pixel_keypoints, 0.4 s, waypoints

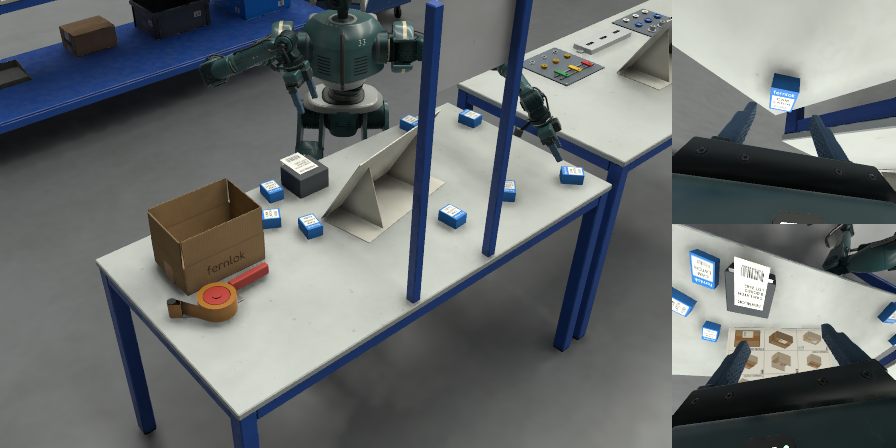R -92 -394 2510, 30 83 48, 37 -56 74, 100. L 733 -240 2564, 53 73 44, 16 -60 78, 74. Base. Camera 1468, -1 -80 -60

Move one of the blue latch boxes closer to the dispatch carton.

R459266500 L718384517731414517734437517 B500500500
